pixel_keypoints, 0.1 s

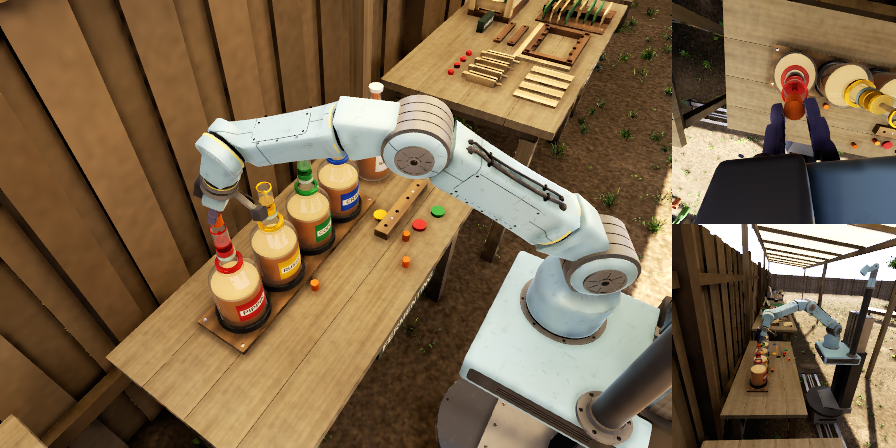R -248 -15 923, -31 60 74, 20 -72 67, 21. Base. Camera 1050, -3 -67 -74

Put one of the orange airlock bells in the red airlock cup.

R383430507373497509379479504 B500500500
